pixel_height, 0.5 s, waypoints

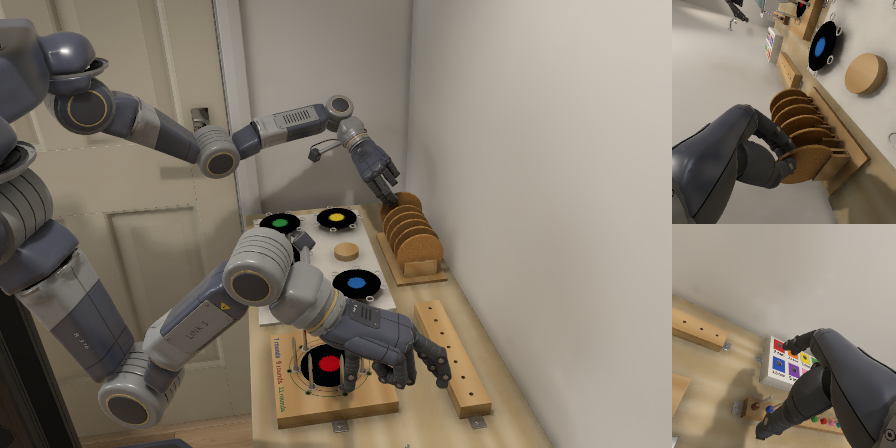R 60 527 508, 20 98 -2, 98 -20 -8, 96, tips 16 -12 123, 24 104 125, 6 106 125, -10 40 66, -21 39 60. L 109 593 1125, 59 80 -9, -5 14 99, 1, tips 15 -37 124, 24 -53 126, 7 -53 125, -10 -40 59, -21 -40 53. Base. Camera 704, -1 50 86, 100 3 0

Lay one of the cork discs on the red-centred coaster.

R386350186508493504500t500500500i500502500m500500500l500500500 L372172182499500501499t501492497i499504498m500503499r500499499l500499497 B500500500
